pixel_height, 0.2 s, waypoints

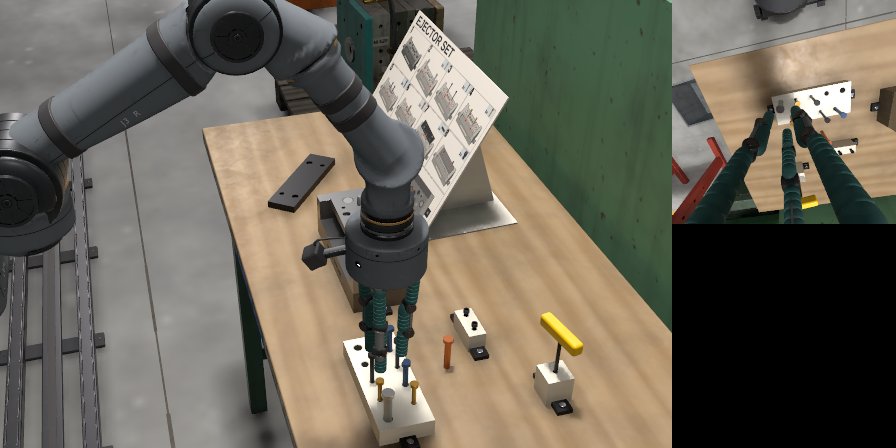R 44 817 908, -1 100 1, -72 -1 70, 32. Base. Camera 966, -1 56 83, 100 2 0

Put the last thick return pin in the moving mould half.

R385366124498504499500
